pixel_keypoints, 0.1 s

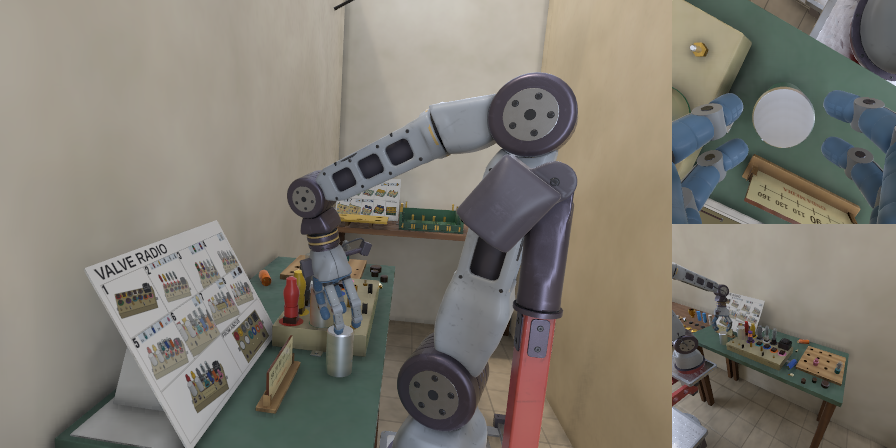R 8 184 850, 19 95 26, 35 18 -92, 54, tips 18 -35 146, 18 35 146, -18 36 146, -18 -35 146. Base. Camera 426, 4 -98 -18

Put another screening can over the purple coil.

R491557501495630504510653498t500500500i500500500m500500500r500500500 B500500500
